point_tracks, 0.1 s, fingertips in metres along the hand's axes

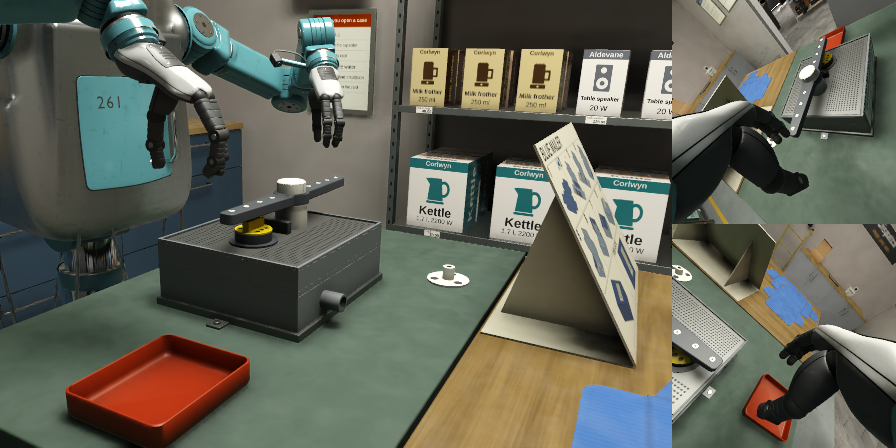R -181 -75 681, -2 96 26, 89 14 -44, 70, tips 15 4 124, 23 90 126, 6 90 125. L -23 -168 1105, -3 96 27, -36 -26 90, 58, tips 15 -10 124, 24 -83 125, 6 -84 125. Base. Camera 348, 3 -96 -26
0: (179.7, 56.4, 0.649)
1: (156.3, 157.0, 0.701)
2: (214.2, 164.1, 0.661)
3 thumb: (0.015, 0.004, 0.124)
4 index: (0.023, 0.090, 0.126)
5 middle: (0.006, 0.090, 0.125)
10: (324.6, 73.1, 1.073)
11: (316.5, 134.4, 1.140)
12: (330.2, 139.2, 1.070)
13 thumb: (0.015, -0.010, 0.124)
14 index: (0.024, -0.083, 0.125)
15 middle: (0.006, -0.084, 0.125)
base: (0.000, 0.000, 0.000)

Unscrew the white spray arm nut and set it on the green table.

0: (179.7, 59.0, 0.650)
1: (156.1, 159.3, 0.701)
2: (214.4, 166.7, 0.661)
10: (318.0, 71.9, 1.022)
11: (312.8, 136.0, 1.091)
12: (320.6, 141.4, 1.017)
13 thumb: (0.015, -0.009, 0.124)
